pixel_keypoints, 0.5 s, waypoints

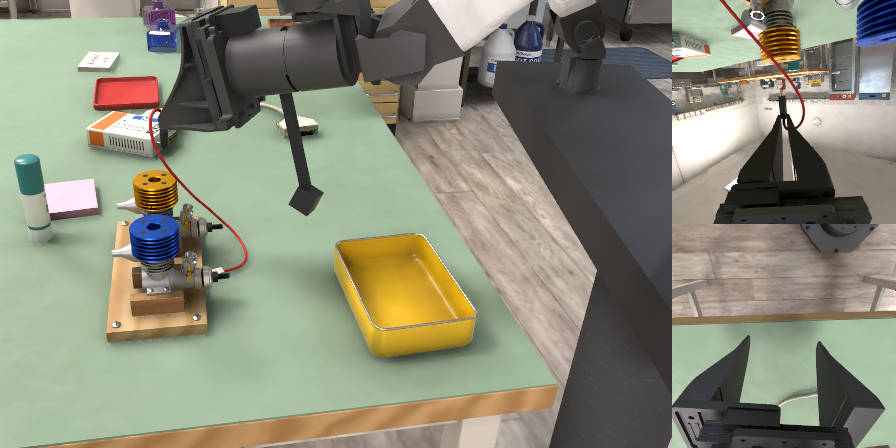R 60 -246 1158, -4 88 47, 9 47 -88, 75. L -159 -100 701, -93 3 38, -32 47 -82, 7. Camera 435, 4 -86 -51

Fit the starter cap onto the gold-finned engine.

R541156500 L443332502328354506338344498
